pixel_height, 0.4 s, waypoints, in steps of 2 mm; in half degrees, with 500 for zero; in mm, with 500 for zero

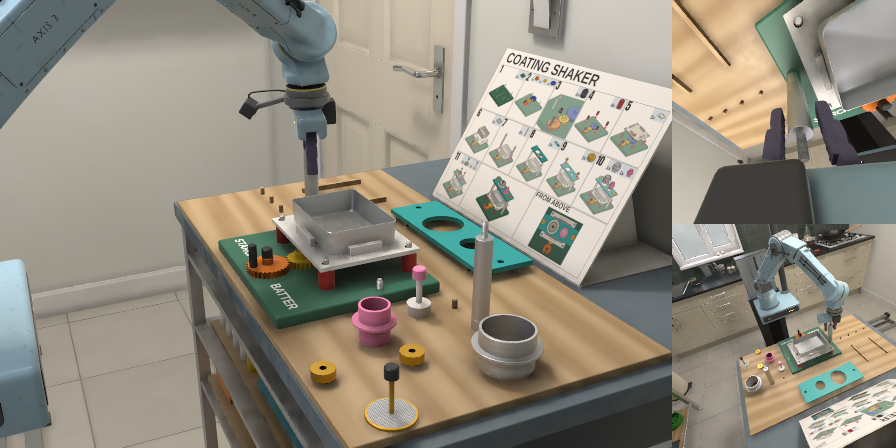R -50 367 1172, 1 100 1, 13 1 -99, 32. Camera 1367, -1 38 93, 100 2 0

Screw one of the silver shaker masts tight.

R302161499499394500499
